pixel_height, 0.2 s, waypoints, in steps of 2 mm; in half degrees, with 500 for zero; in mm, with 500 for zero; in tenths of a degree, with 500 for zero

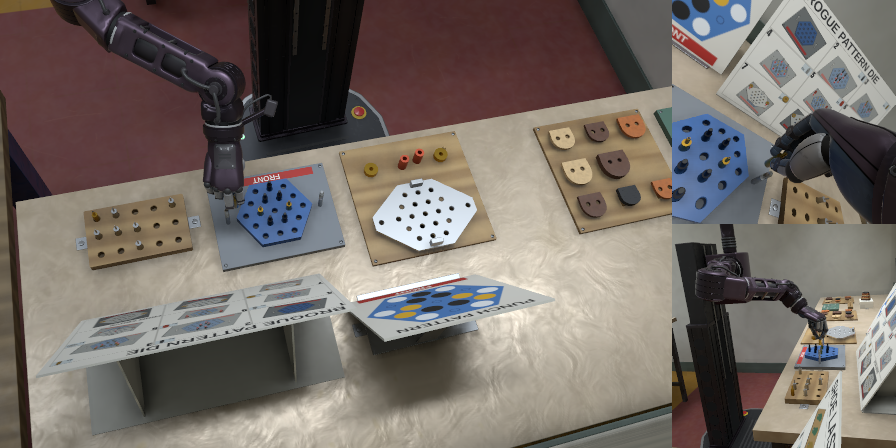R -86 998 507, 0 100 -9, 6 -9 -99, 0, tips 13 32 104, 21 45 105, 5 45 105, -8 34 48, -18 35 44. Base. Camera 1908, 8 90 42, 100 -9 0

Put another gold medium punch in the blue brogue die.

R287197452499483499500t501509496i498494498m500495498r500500499l500499500 B500500500
